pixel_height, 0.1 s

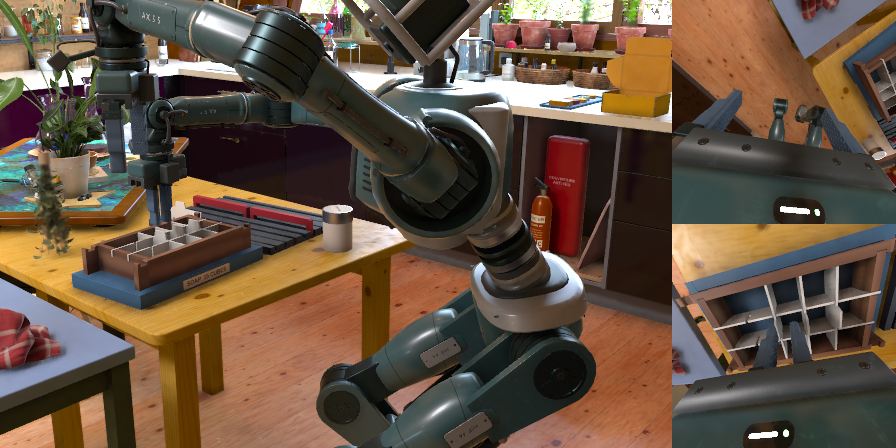R -348 445 1503, 0 100 0, 58 0 81, 18. L -294 234 1103, 0 100 0, 0 0 100, 110. Base. Camera 564, 0 29 96, 100 0 0

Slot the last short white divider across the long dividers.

R163205128500500500500 L129154330 B500500500
